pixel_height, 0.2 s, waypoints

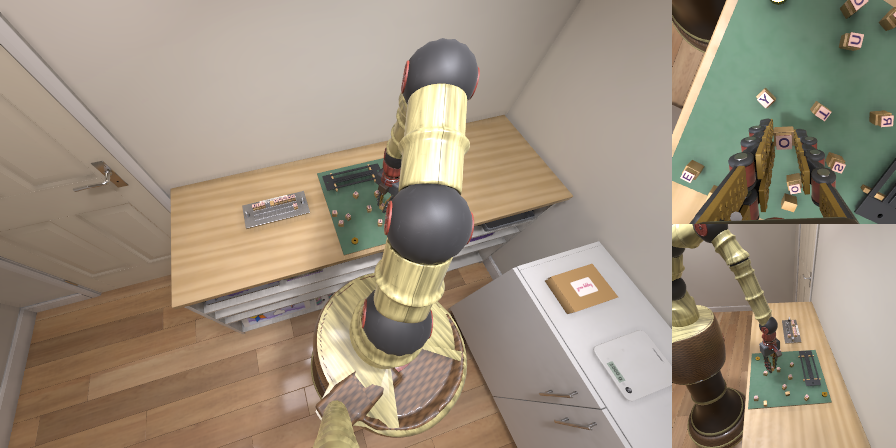R 186 919 593, 0 100 1, -73 -1 68, 21. Base. Camera 1016, 0 88 48, 100 0 0

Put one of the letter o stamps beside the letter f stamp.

R364202099500505502495 B500500500
